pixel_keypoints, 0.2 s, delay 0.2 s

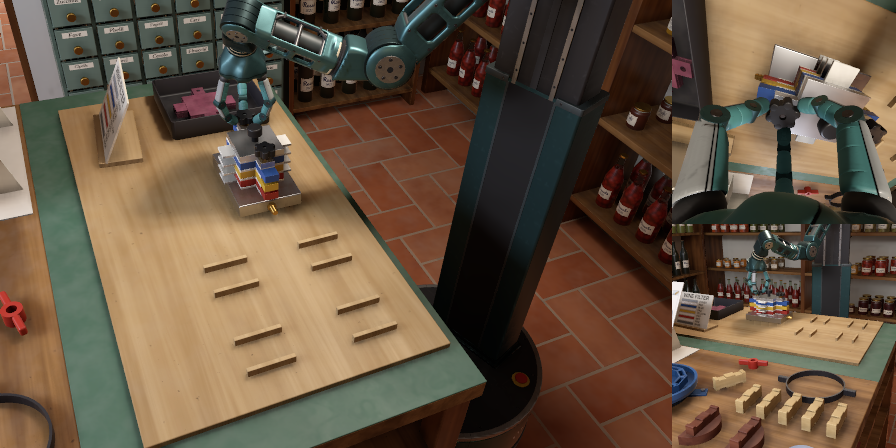R -184 -221 1324, -5 76 65, 17 65 -74, 37, tips 0 -28 152, 24 14 152, -22 13 152. Base. Camera 856, 6 -76 -65

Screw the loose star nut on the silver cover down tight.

R409208491409276501413310483t500482500i515509500m483510500 B500500500
